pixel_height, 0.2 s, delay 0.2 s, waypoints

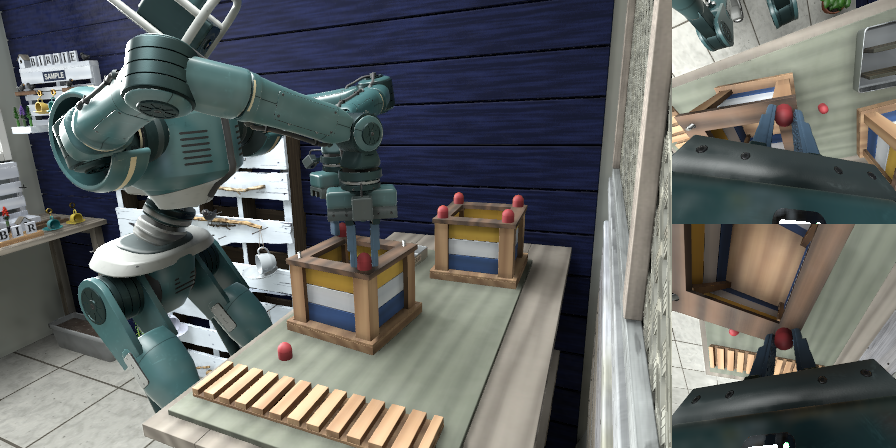R 31 278 776, 0 100 0, 100 0 -1, 24. L -3 278 974, 1 100 0, 85 0 52, 24. Base. Camera 451, -2 27 96, 100 6 0

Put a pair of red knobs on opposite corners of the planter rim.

R364259171501588499491 L341227171501588500491 B500500500
